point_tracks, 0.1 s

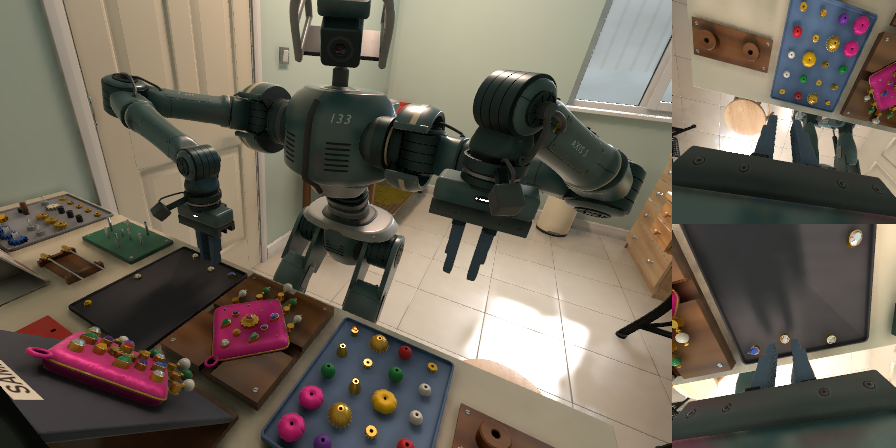R -272 70 706, -7 89 46, -88 -27 39, 21. L 169 57 439, -8 88 47, -89 -28 37, 20. Base. Camera 451, 7 -88 -46
0: (203.5, 204.6, 0.651)
1: (216.6, 258.0, 0.698)
2: (202.9, 252.2, 0.714)
10: (487.0, 181.6, 0.382)
11: (445.3, 260.3, 0.446)
12: (475.8, 269.9, 0.431)
base: (0.000, 0.000, 0.000)

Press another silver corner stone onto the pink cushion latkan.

0: (203.6, 206.3, 0.656)
1: (216.7, 259.1, 0.703)
2: (203.2, 253.3, 0.719)
10: (487.0, 181.8, 0.382)
11: (445.4, 260.4, 0.446)
12: (475.9, 270.1, 0.431)
